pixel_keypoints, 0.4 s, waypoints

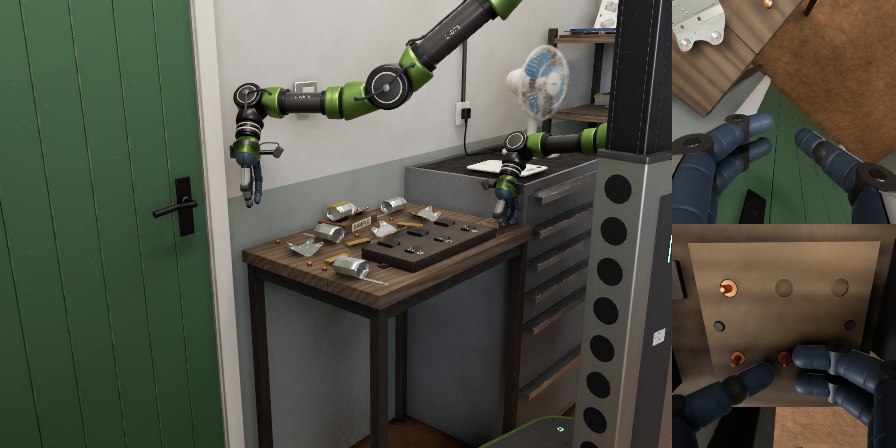R 498 6 1905, 2 96 27, 63 -22 74, 13, tips 0 -15 129, 12 15 130, -12 14 131. L -207 -61 1570, 3 96 28, -10 28 -95, 17, tips 0 17 146, 12 -17 147, -12 -17 147. Base. Camera 558, -2 -96 -28

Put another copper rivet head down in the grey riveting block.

R669443500665503503668501498t500506500i500494500m500493500 L411388500413464498416458502t500500500i500499500m500499500 B500500500
